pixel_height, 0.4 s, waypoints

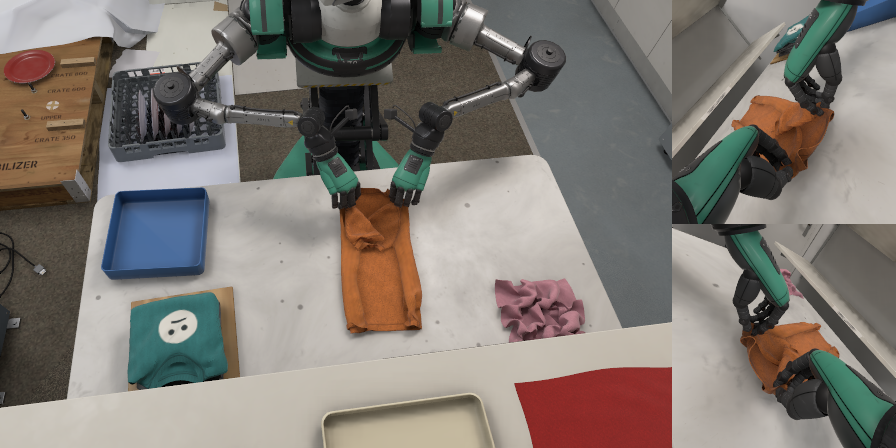R 43 1040 733, 4 100 1, 61 -2 -79, 0, tips 18 48 121, 25 59 126, 4 53 123, -12 51 121, -27 53 110. L 173 1039 738, -3 100 0, 46 1 89, 0, tips 17 -44 122, 19 -59 126, 3 -56 125, -13 -51 122, -28 -53 109. Base. Camera 1093, 1 85 53, 100 -2 0

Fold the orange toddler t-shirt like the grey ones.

R345193089503498500500t502521489i495481492m500495498r500500500l500499500 L399192089504498500500t502477489i501518493m501508496r500500500l500500500 B500500500
